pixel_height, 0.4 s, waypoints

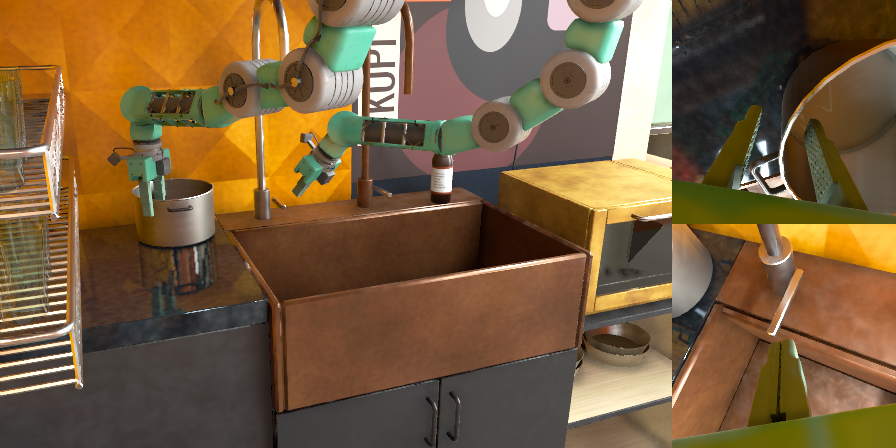R -104 479 1613, -52 77 37, 57 0 82, 0. L -424 474 1464, 1 100 2, 26 -2 97, 46. Base. Camera 567, 0 33 95, 100 0 0

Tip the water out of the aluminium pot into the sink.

R334192103500516500500 L155221067500500501454 B500500500
